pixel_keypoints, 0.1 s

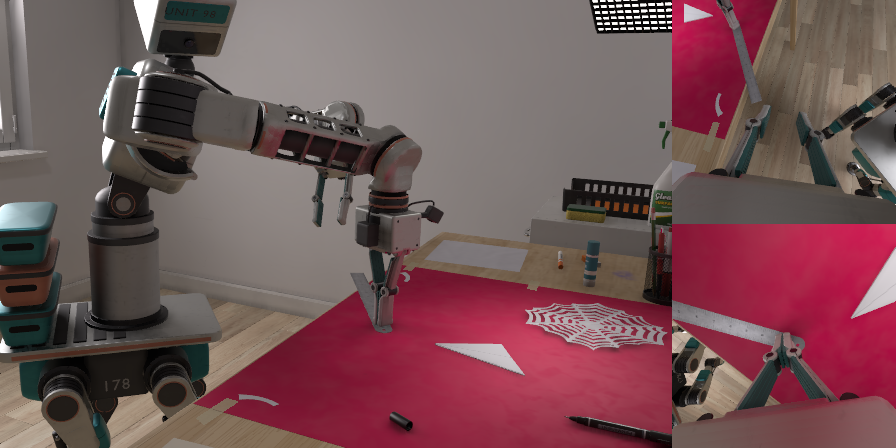R 78 151 1077, -3 98 21, 59 19 -79, 0. L -13 -17 1424, -12 88 -46, -92 7 38, 46. Camera 396, 3 -98 -22

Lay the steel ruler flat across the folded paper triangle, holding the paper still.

R549529512541629514550635511 L499418500
